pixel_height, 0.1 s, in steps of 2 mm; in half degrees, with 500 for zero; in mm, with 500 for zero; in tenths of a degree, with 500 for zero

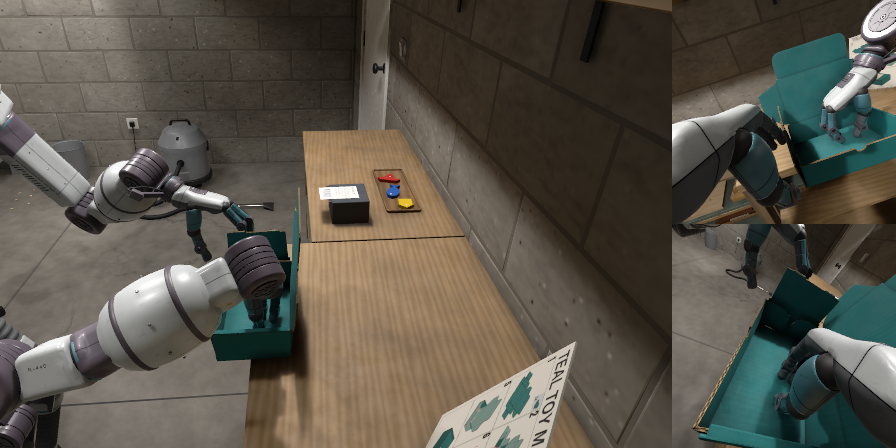R -146 685 739, -3 100 -2, 10 3 99, 25, tips 21 35 153, 30 80 155, 6 80 155. L -253 612 911, 31 92 -26, -95 28 -14, 75, tips 21 -10 153, 30 -106 154, 6 -106 154. Base. Camera 1568, 1 51 86, 100 -1 0

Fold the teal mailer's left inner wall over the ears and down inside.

R263325435498500501506t500500500i499506501m499506502 L224251475506484490499t501501500i500501501m500500500 B500500500
